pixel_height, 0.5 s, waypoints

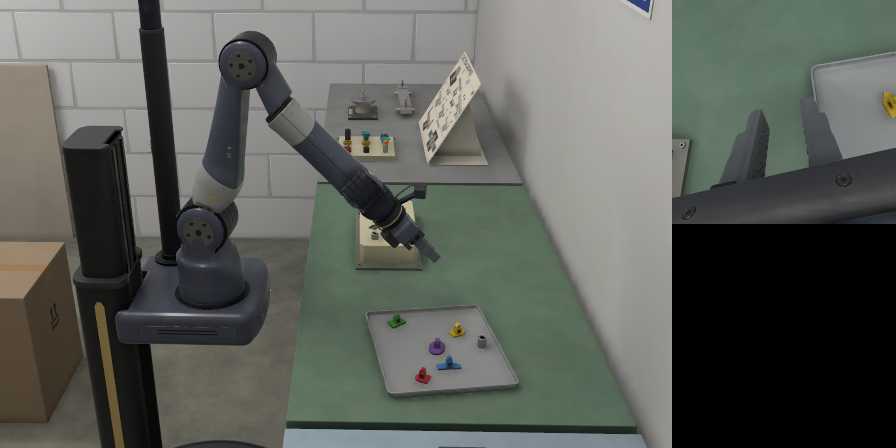R 200 795 1542, 68 72 15, 24 -3 -97, 28. Base. Camera 930, 0 43 90, 100 0 0

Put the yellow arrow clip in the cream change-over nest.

R445297090496483517497
